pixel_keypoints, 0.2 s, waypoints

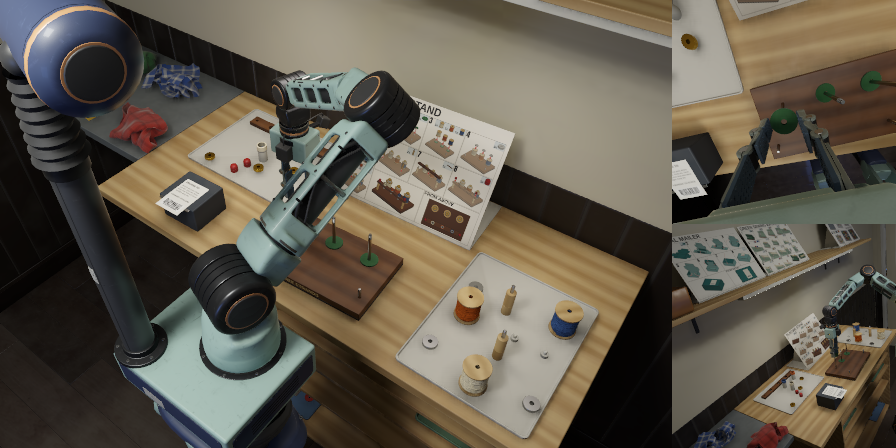R -88 -74 1431, 1 71 71, 83 39 -40, 43. Base. Camera 1103, -1 -71 -71

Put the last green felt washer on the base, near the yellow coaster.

R459394505452448504472460506 B500500500
